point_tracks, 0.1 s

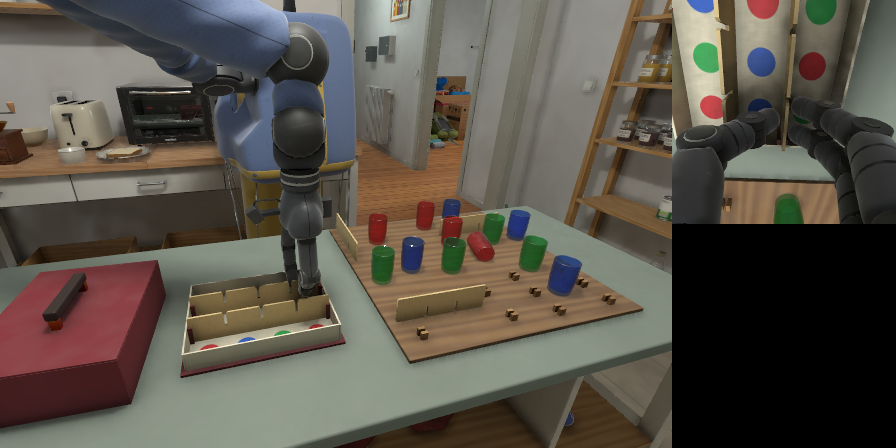R -59 100 628, -2 89 46, -30 -44 85, 9, tips 0 -16 177, 15 16 178, -15 16 178. Base. Camera 404, 1 -91 -42
0: (300.3, 218.7, 0.573)
1: (303.9, 284.0, 0.615)
2: (300.2, 274.6, 0.640)
3: (0.000, -0.016, 0.177)
4: (0.015, 0.016, 0.178)
5: (-0.015, 0.016, 0.178)
base: (0.000, 0.000, 0.000)

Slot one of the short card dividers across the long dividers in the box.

0: (300.3, 218.7, 0.573)
1: (304.2, 284.9, 0.613)
2: (299.9, 273.8, 0.642)
3: (0.000, -0.020, 0.177)
4: (0.015, 0.018, 0.178)
5: (-0.015, 0.017, 0.178)
